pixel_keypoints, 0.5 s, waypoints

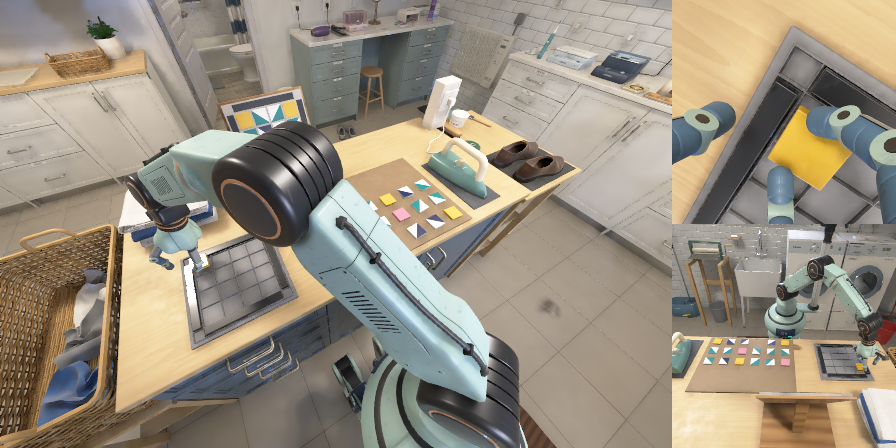R -398 100 606, -22 68 69, 85 -21 48, 48, tips 0 -41 146, 24 10 149, -25 12 150. Base. Camera 601, 0 -61 -79

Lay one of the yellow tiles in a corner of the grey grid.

R347516532346561536368553521t500500500i486498496m514497496
